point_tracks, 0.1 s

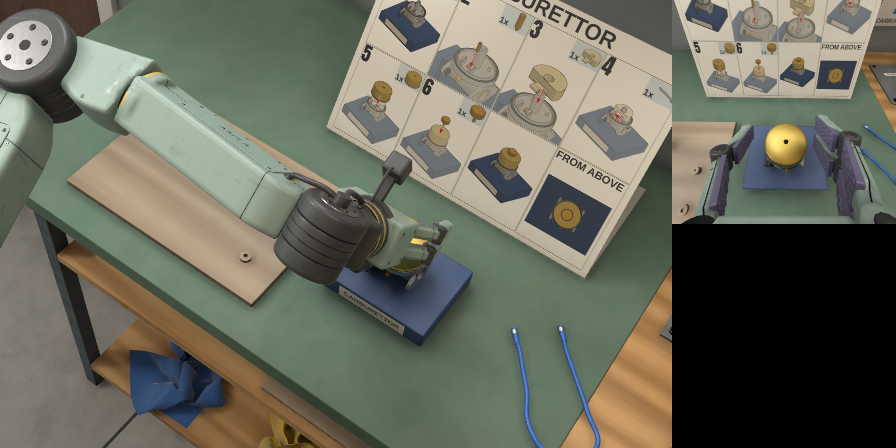R 81 -4 1102, 39 -6 92, 81 49 -31, 75. Base. Camera 1014, 6 -60 -80
0: (367.9, 226.2, 0.992)
1: (370.9, 199.6, 1.117)
2: (439.0, 239.8, 1.087)
base: (0.000, 0.000, 0.000)

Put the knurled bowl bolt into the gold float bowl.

0: (357.2, 200.2, 0.988)
1: (363.6, 188.1, 1.111)
2: (410.0, 211.5, 1.094)
